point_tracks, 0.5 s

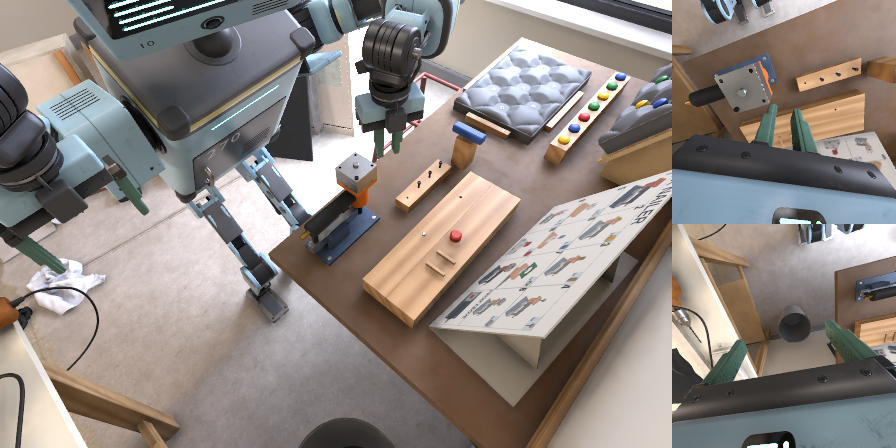R -308 12 519, 8 57 82, 70 -62 36, 110. L 100 -147 773, 8 57 82, 96 -25 9, 21. Base. Camera 768, -8 -57 -82
0: (33.3, 169.2, 0.422)
1: (50.2, 265.1, 0.496)
2: (141.4, 202.2, 0.543)
10: (388.6, 95.2, 0.675)
11: (396.7, 144.5, 0.775)
12: (376.5, 149.5, 0.771)
base: (0.000, 0.000, 0.000)

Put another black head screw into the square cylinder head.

0: (33.7, 168.8, 0.422)
1: (50.4, 264.8, 0.496)
2: (141.7, 202.0, 0.543)
10: (413.6, 114.6, 0.751)
11: (416.1, 155.0, 0.854)
12: (401.2, 163.8, 0.843)
